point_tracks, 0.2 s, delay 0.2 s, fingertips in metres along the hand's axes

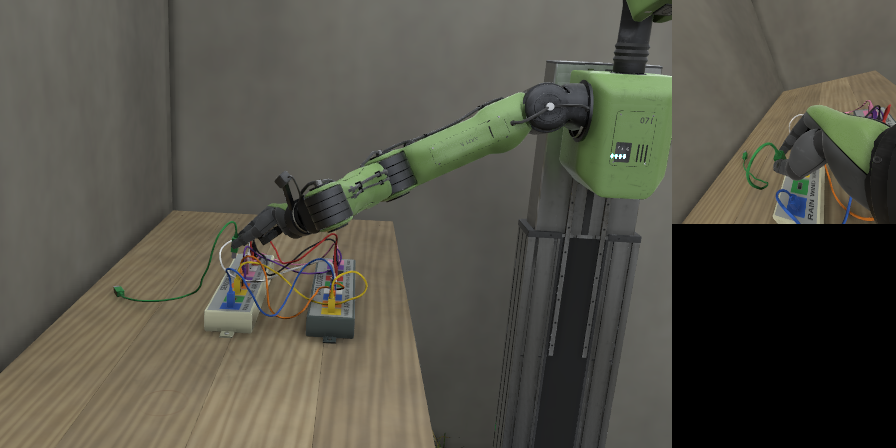R -180 30 1254, -83 53 19, 2 -31 95, 3, tips 15 35 124, 16 60 126, 7 46 63, -10 43 56. Base. Camera 543, 4 -96 -27
0: (291.0, 204.9, 1.231)
1: (237.4, 241.3, 1.243)
2: (239.3, 237.2, 1.265)
3 thumb: (0.015, 0.035, 0.124)
4 index: (0.016, 0.060, 0.126)
5 middle: (0.007, 0.046, 0.063)
6 ring: (-0.010, 0.043, 0.056)
base: (0.000, 0.000, 0.000)

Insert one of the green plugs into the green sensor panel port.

0: (291.2, 204.7, 1.232)
1: (237.7, 240.8, 1.245)
2: (239.4, 237.3, 1.264)
3 thumb: (0.018, 0.051, 0.118)
4 index: (0.018, 0.043, 0.120)
5 middle: (0.007, 0.045, 0.063)
6 ring: (-0.010, 0.043, 0.055)
base: (0.000, 0.000, 0.003)
